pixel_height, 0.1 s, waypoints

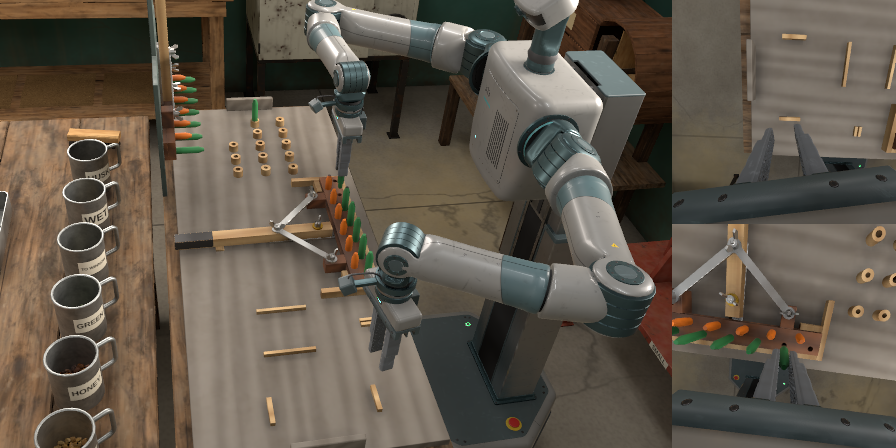R 104 1071 1499, 0 100 0, -21 0 98, 15. L 167 1024 861, 0 100 1, -39 -1 92, 34. Base. Camera 1204, 5 64 77, 100 -8 0

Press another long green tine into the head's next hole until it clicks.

R341174112500500500485 L380354180500500500500 B500500500
